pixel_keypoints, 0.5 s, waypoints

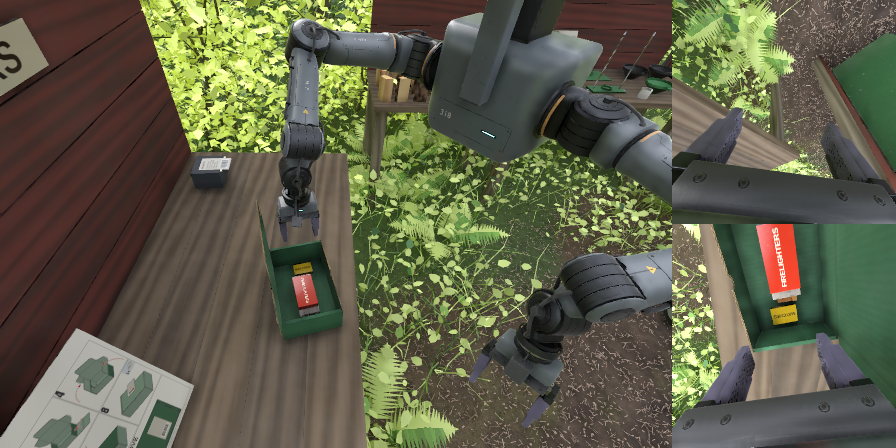R -100 24 916, -2 70 72, -97 17 -20, 74. L 311 321 622, -21 87 45, 65 47 -60, 94. Base. Camera 855, 2 -70 -72

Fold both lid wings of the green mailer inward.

R461463500 L693687500 B500500463
